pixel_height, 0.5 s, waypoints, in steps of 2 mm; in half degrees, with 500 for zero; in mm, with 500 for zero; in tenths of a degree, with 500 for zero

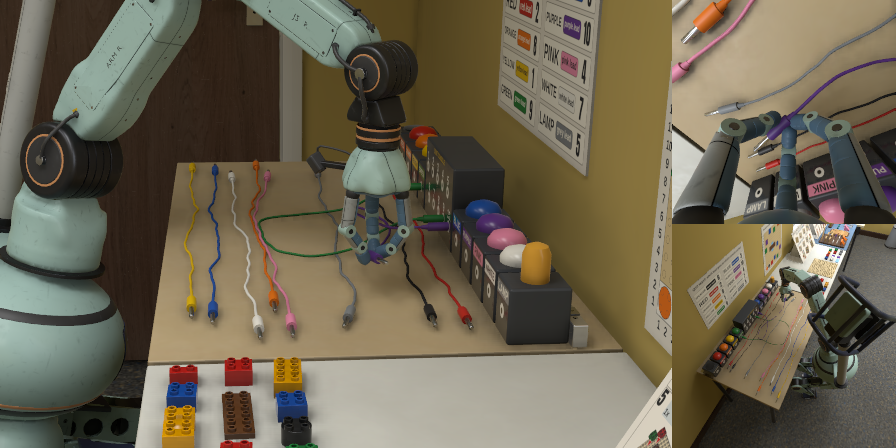R 57 487 1453, -2 100 1, 82 1 57, 9, tips 0 -13 147, 10 11 145, -4 9 141. Base. Camera 1292, 0 29 96, 100 -1 0

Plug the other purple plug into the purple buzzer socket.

R388233410500434498498t500524486i479483484m512486489
